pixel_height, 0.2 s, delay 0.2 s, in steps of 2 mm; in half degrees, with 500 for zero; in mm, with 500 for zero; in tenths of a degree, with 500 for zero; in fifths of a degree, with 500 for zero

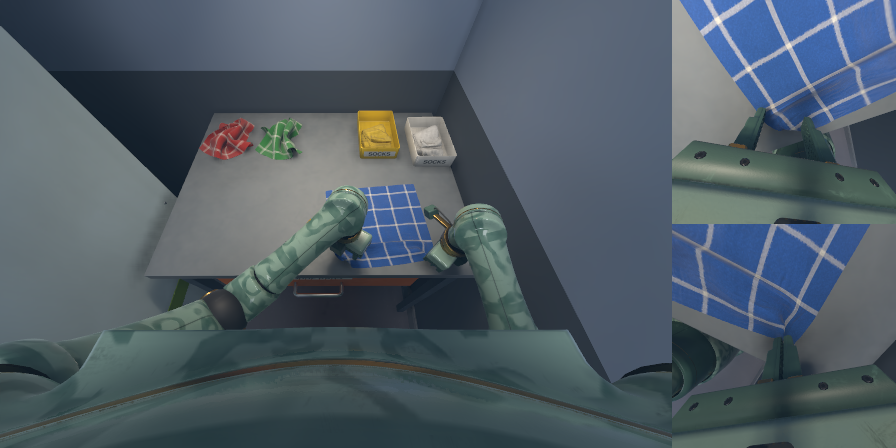R 257 565 222, -1 99 13, 71 -8 70, 2. L 27 552 239, 5 100 6, 83 0 -56, 50. Base. Head 0 60. Camera 1385, 0 87 50, 100 0 0

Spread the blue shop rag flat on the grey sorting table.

R431256410500500500498 L358231419513493492540 B500500500
